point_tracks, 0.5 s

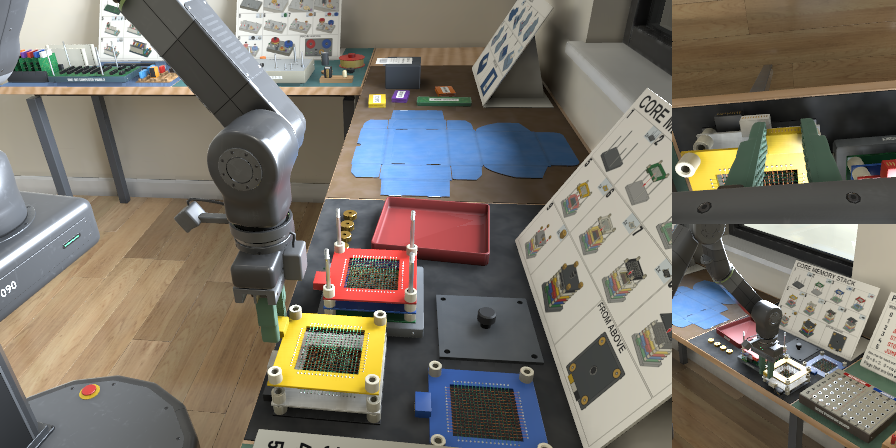R -77 122 667, 4 86 51, 14 -51 85, 27. Base. Camera 1241, -4 -86 -50
0: (262.8, 239.6, 0.606)
1: (268.5, 334.3, 0.647)
2: (277.5, 309.3, 0.687)
base: (0.000, 0.000, 0.000)

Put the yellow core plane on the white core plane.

0: (265.0, 252.1, 0.614)
1: (269.3, 348.0, 0.650)
2: (280.0, 316.6, 0.700)
